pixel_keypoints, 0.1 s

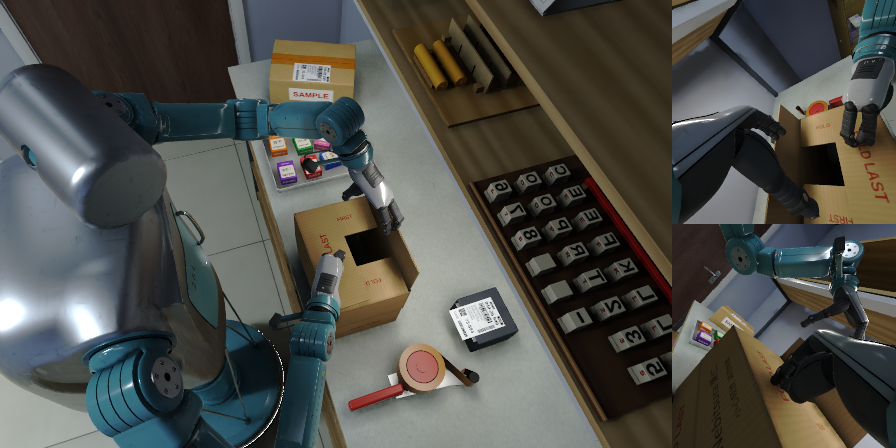R -9 91 1033, 12 -9 99, 24 -96 -12, 0, tips 9 49 118, 20 41 122, 2 54 127. L 70 -20 982, -4 49 87, -76 -58 30, 96, tips 15 17 121, 21 -97 126, 4 -98 125. Base. Camera 1161, 4 -49 -87

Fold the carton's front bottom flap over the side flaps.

R487577506493568506495556506t500494503i502506502m502496498 L541421490510455485557489498t500489504i500501500m500502500 B500500500
